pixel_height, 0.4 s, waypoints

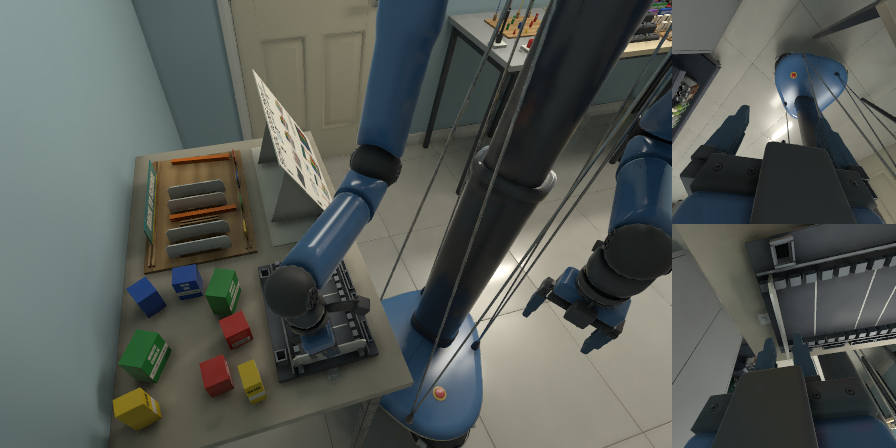R 6 680 290, 26 96 7, -28 0 96, 26. L 416 609 295, 0 100 0, -76 0 65, 94. Base. Camera 762, 2 76 66, 100 -3 0

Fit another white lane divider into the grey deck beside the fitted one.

R264308107497501506500 L557325153 B500500500
